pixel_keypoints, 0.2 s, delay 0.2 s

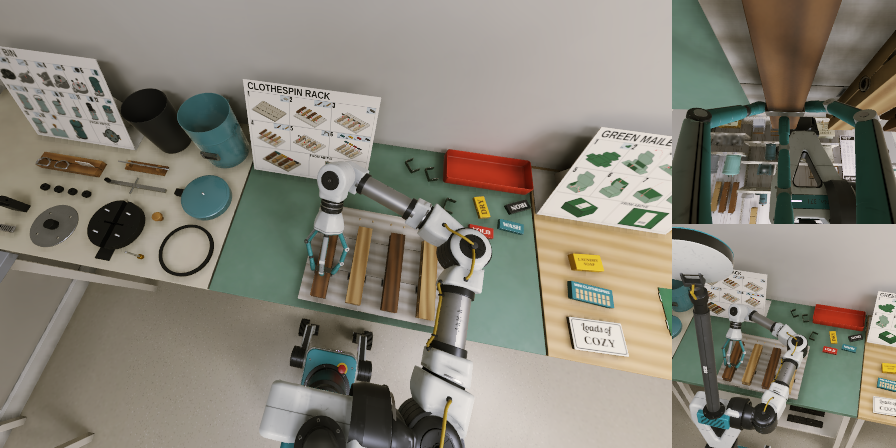R -42 145 753, -14 90 42, 79 36 -49, 34, tips 0 -33 199, 30 19 199, -1 1 198. Base. Camera 1635, 0 -36 -93

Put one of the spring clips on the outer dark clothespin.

R490518500479565497491575503t500499500i500500501m500501500 B500500500
